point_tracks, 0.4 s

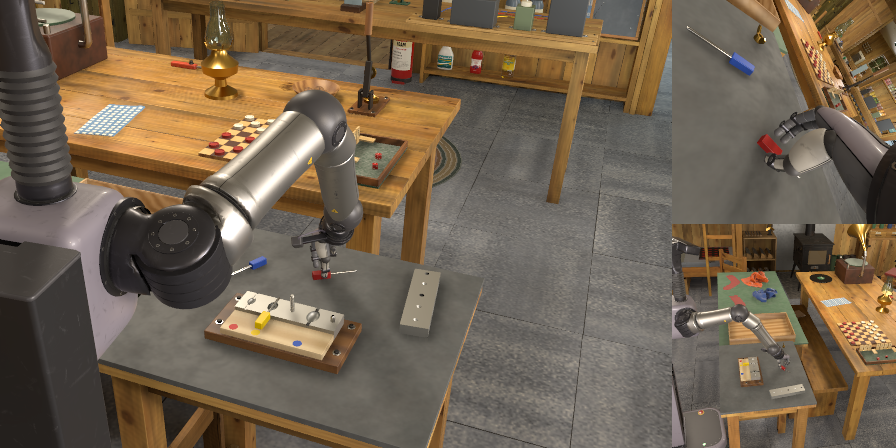R -28 86 1454, -3 87 49, -25 -48 84, 25, tips 12 21 104, 20 58 105, 5 58 105, -8 33 55. Base. Camera 816, 3 -87 -49
0: (322.1, 213.5, 1.395)
1: (323.6, 272.5, 1.435)
2: (318.4, 260.5, 1.473)
3: (0.012, 0.021, 0.104)
4: (0.020, 0.058, 0.105)
5: (0.005, 0.058, 0.105)
6: (-0.008, 0.033, 0.055)
base: (0.000, 0.000, 0.000)

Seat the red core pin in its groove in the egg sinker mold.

0: (322.0, 218.7, 1.400)
1: (322.7, 275.5, 1.446)
2: (319.1, 267.1, 1.472)
3: (0.012, 0.026, 0.104)
4: (0.020, 0.050, 0.105)
5: (0.006, 0.049, 0.105)
